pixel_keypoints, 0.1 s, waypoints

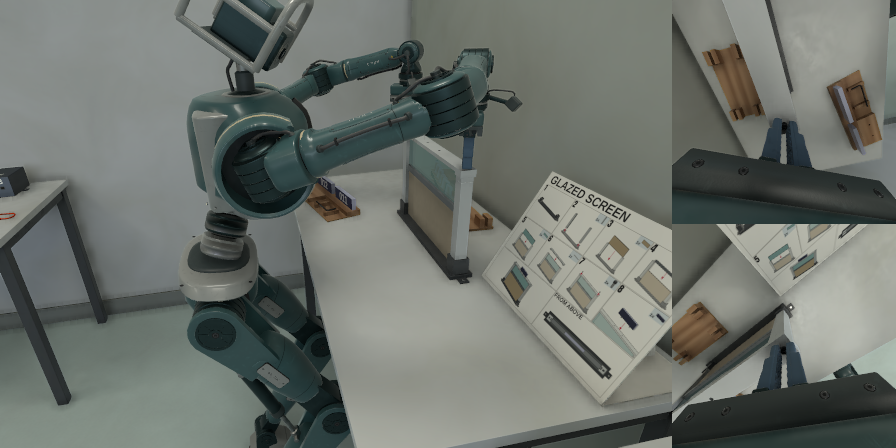R 295 -138 990, 5 90 43, -24 42 -87, 9. L 223 -300 1337, 5 90 43, -95 -10 31, 9. Base. Camera 608, -5 -90 -43

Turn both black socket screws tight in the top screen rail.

R633326500631405495627409506 L573291500569351501575352499 B500500500
